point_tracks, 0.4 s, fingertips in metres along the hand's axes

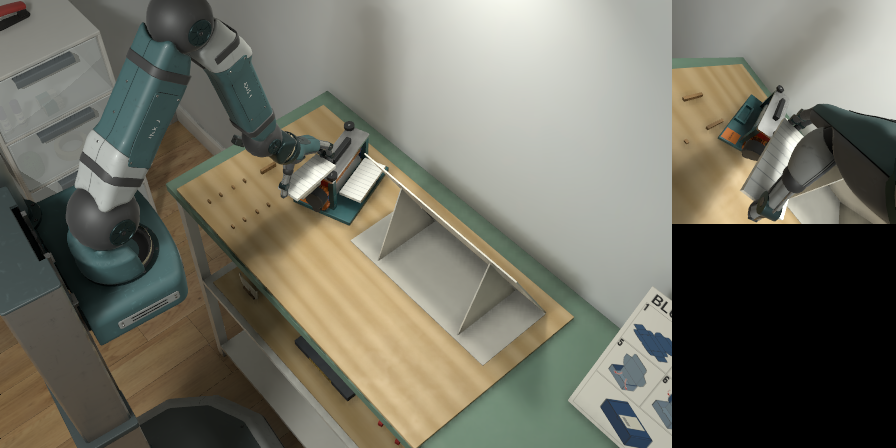R -65 -104 1707, 6 65 76, 64 -61 47, 96, tips 15 -21 118, 21 113 120, 5 112 122. Base. Camera 1467, -2 -62 -78
0: (299.5, 133.4, 1.616)
1: (286.8, 190.3, 1.680)
2: (322.3, 159.2, 1.734)
3 thumb: (0.015, -0.021, 0.118)
4 index: (0.021, 0.113, 0.120)
5 middle: (0.005, 0.112, 0.122)
base: (0.000, 0.000, 0.000)

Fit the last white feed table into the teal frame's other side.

0: (297.7, 104.2, 1.685)
1: (288.5, 160.9, 1.747)
2: (317.5, 128.8, 1.806)
3 thumb: (0.014, -0.003, 0.123)
4 index: (0.021, 0.098, 0.124)
5 middle: (0.005, 0.100, 0.124)
